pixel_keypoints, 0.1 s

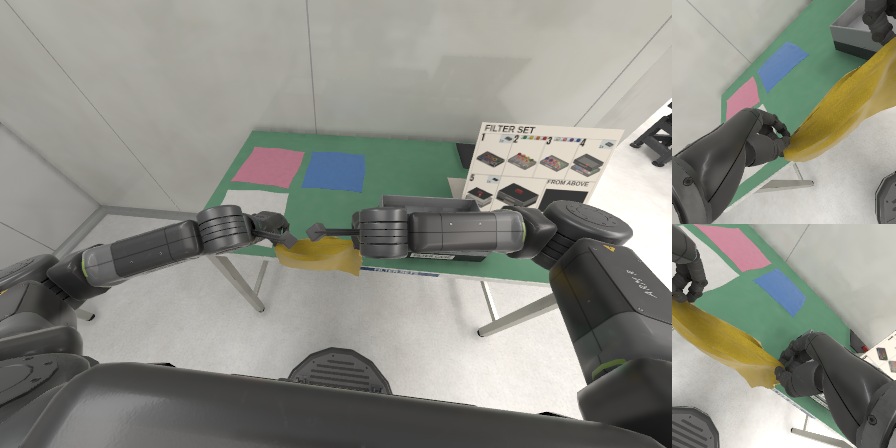R 56 53 545, 0 62 78, 2 -78 62, 0, tips 22 49 119, 22 65 124, 5 38 120, -10 43 56, -22 42 51. L -149 54 584, 0 62 78, -19 77 -61, 0, tips 21 -62 119, 23 -73 125, 6 -48 121, -10 -43 56, -22 -42 51. Base. Head 6 52. Camera 629, 0 -61 -79

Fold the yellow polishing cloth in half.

R526482510522536509522526509t496512494i500493499m499496498r499499500l500500500 L431486511441535509444526509t498489493i499510498m500503498r500500500l500500500 B500500500 E501500
